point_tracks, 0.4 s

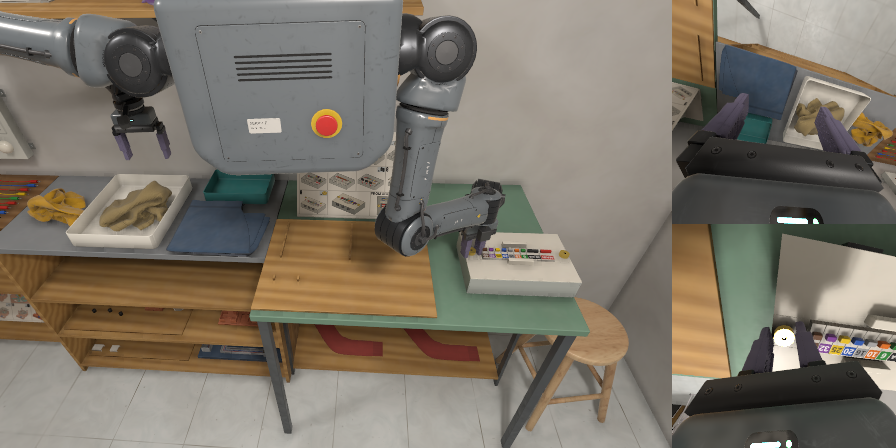R 401 79 1210, 3 77 64, 97 -19 18, 33. L -508 -191 1101, 3 77 64, -100 3 0, 94. Base. Camera 926, -3 -77 -64
0: (478.3, 218.5, 1.133)
1: (462.2, 251.7, 1.205)
2: (478.4, 248.1, 1.215)
10: (131.2, 110.3, 1.024)
11: (125.4, 153.0, 1.101)
12: (167.7, 151.5, 1.101)
base: (0.000, 0.000, 0.000)

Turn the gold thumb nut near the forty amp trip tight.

0: (478.4, 218.5, 1.133)
1: (464.5, 253.7, 1.198)
2: (476.0, 246.0, 1.222)
